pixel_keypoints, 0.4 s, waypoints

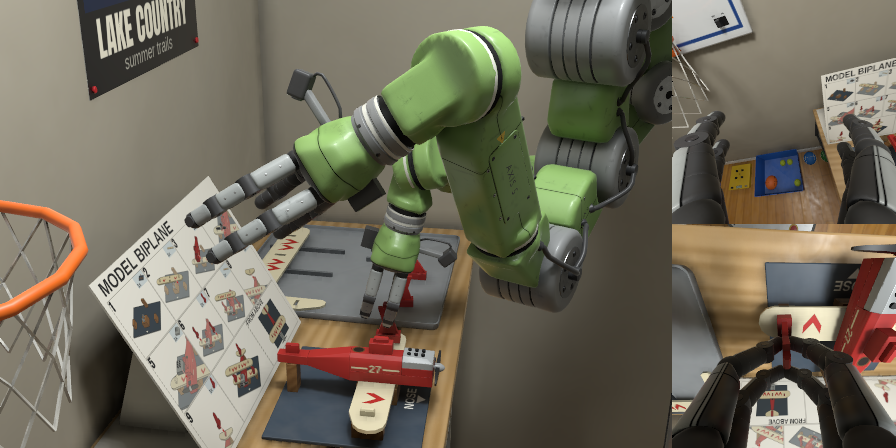R 65 139 1323, -23 90 37, -15 34 -93, 0, tips 18 -6 146, 18 10 147, -18 4 145, -18 -5 145. L -87 -1 821, -79 51 34, 32 -13 94, 126, tips 18 74 147, 18 -74 147, -18 -74 147, -18 74 147. Base. Camera 715, -2 -93 -37

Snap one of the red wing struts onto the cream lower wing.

R560541503541638503540646503t500531479i501453462m500461468r500540467 L508400500 B500500500
